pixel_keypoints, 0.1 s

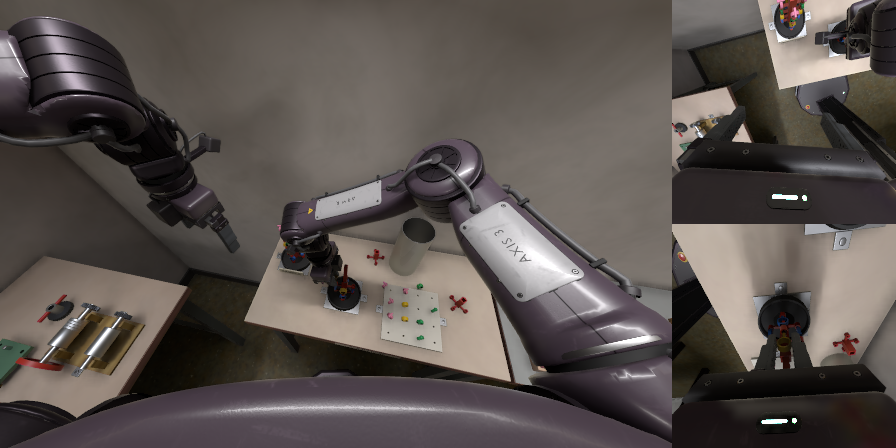R -6 166 686, 25 64 73, 20 -77 61, 21. L -245 17 437, 0 62 78, 87 38 -30, 110. Base. Camera 757, 0 -62 -78

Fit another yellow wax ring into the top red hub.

R486551510497588513498574505 L340443500 B500500500
